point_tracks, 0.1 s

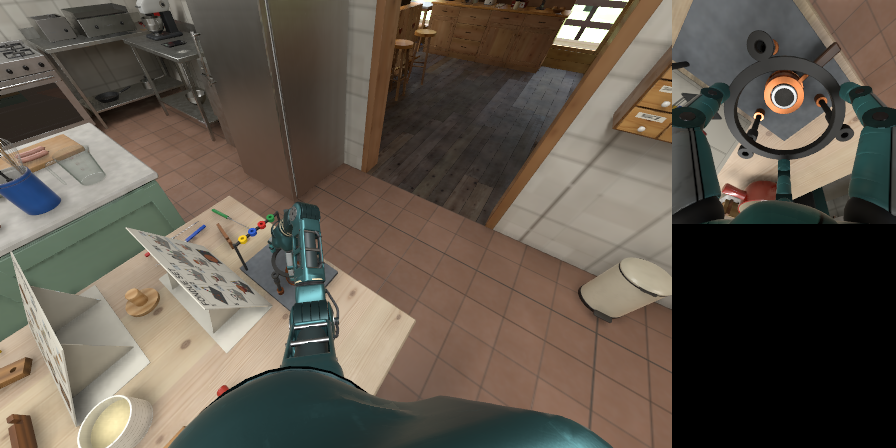R -147 110 832, 0 66 75, 92 29 -25, 136, tips 0 -75 153, 66 38 153, -67 38 152. Base. Head -26 49. Camera 1643, 0 -66 -75
0: (286.2, 233.3, 0.742)
1: (271.6, 248.3, 0.852)
2: (312.2, 263.4, 0.812)
3: (0.000, -0.075, 0.153)
4: (0.066, 0.038, 0.153)
5: (-0.067, 0.038, 0.152)
base: (0.000, 0.000, 0.000)
head: (-0.449, 0.850)

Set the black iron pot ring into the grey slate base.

0: (286.0, 234.0, 0.743)
1: (273.2, 249.7, 0.850)
2: (310.0, 263.1, 0.815)
3: (0.000, -0.045, 0.155)
4: (0.023, 0.016, 0.153)
5: (-0.024, 0.015, 0.152)
head: (-0.446, 0.850)
